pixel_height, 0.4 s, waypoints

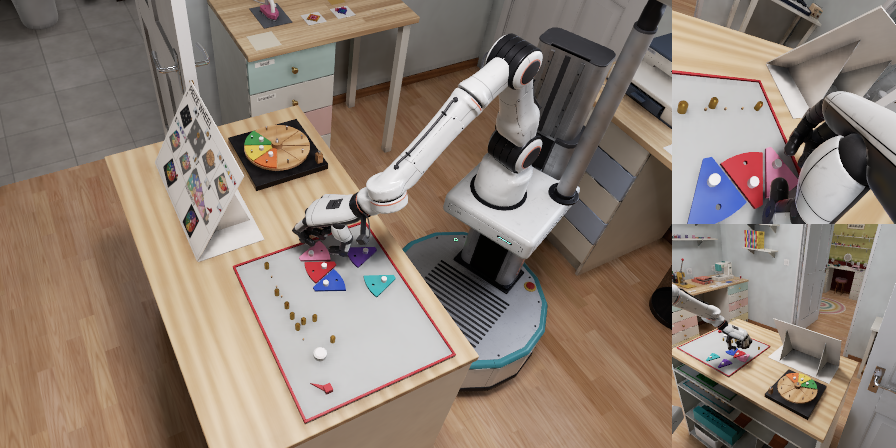R 21 1205 960, -4 100 1, -94 -4 34, 20, tips 24 37 154, 24 95 156, 9 61 105, -14 57 94, -30 56 85. Base. Camera 1267, 4 75 66, 100 -5 0

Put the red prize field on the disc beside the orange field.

R323260035500506499499t500500500i500500500m500500500r500500500l500499500 B500500500
